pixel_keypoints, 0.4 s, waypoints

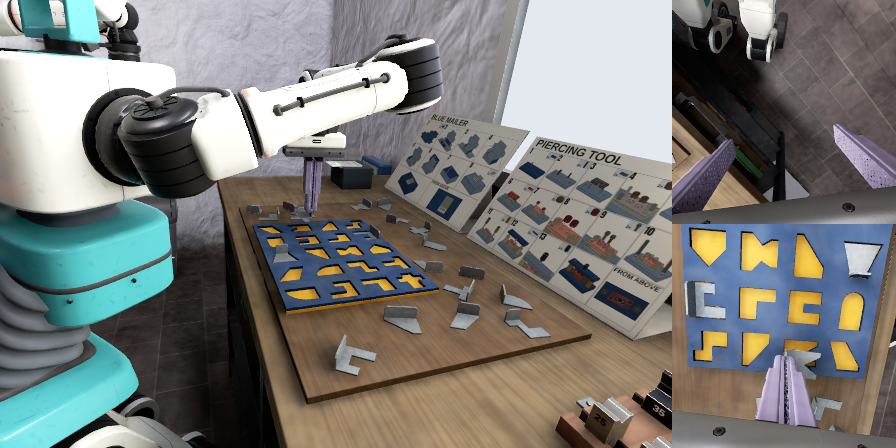R -58 -41 856, -8 92 37, -96 3 -28, 1. L -492 -216 910, -8 93 37, -98 -15 16, 128. Base. Camera 350, 8 -93 -36

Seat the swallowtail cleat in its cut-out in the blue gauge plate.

R477399499476477497470477499 L292288500 B500500500
